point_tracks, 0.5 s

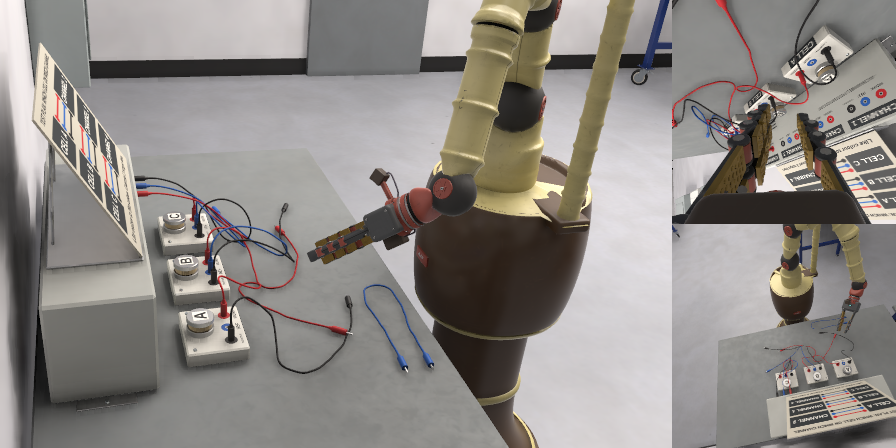R -23 51 1418, -80 38 47, -45 14 -88, 30. Base. Camera 1736, 8 -88 -48
0: (375.3, 226.2, 1.361)
1: (328.8, 248.3, 1.440)
2: (316.1, 252.9, 1.396)
base: (0.000, 0.000, 0.000)

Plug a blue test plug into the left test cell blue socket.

0: (422.0, 221.4, 1.336)
1: (394.1, 263.8, 1.419)
2: (376.0, 266.1, 1.384)
